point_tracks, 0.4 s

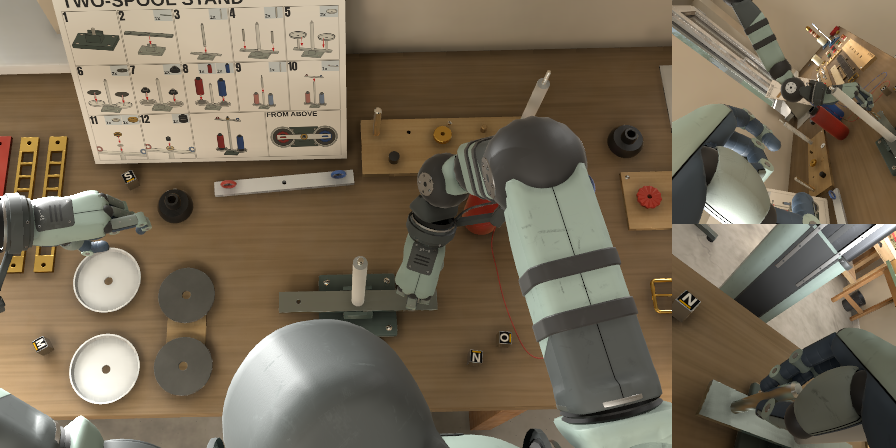R 123 95 1114, 1 35 94, -32 89 -32, 4, tips 12 29 104, 20 46 106, 5 46 105, -8 34 52. L -248 18 914, 42 22 88, -88 35 33, 28, tips 13 -11 90, 13 -67 91, 5 -36 62, -8 -34 55. Base. Camera 1935, -1 -35 -94
0: (428.3, 264.3, 1.002)
1: (422.1, 281.2, 1.118)
2: (417.5, 296.5, 1.110)
3: (0.012, 0.029, 0.104)
4: (0.020, 0.046, 0.106)
5: (0.005, 0.046, 0.105)
6: (-0.008, 0.034, 0.052)
10: (50.6, 215.0, 0.808)
11: (110.3, 244.9, 0.922)
12: (141.8, 231.0, 0.906)
13: (0.013, -0.011, 0.090)
14: (0.013, -0.067, 0.091)
15: (0.005, -0.036, 0.062)
16: (-0.008, -0.034, 0.055)
base: (0.000, 0.000, 0.000)

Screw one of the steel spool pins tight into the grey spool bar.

0: (428.9, 263.4, 1.002)
1: (426.1, 285.1, 1.116)
2: (413.9, 291.0, 1.113)
3: (0.013, 0.040, 0.101)
4: (0.018, 0.039, 0.103)
5: (0.005, 0.042, 0.103)
6: (-0.008, 0.034, 0.049)
10: (51.3, 215.0, 0.808)
11: (110.9, 244.9, 0.921)
12: (142.4, 231.0, 0.906)
14: (0.013, -0.068, 0.091)
15: (0.005, -0.037, 0.062)
16: (-0.008, -0.034, 0.054)
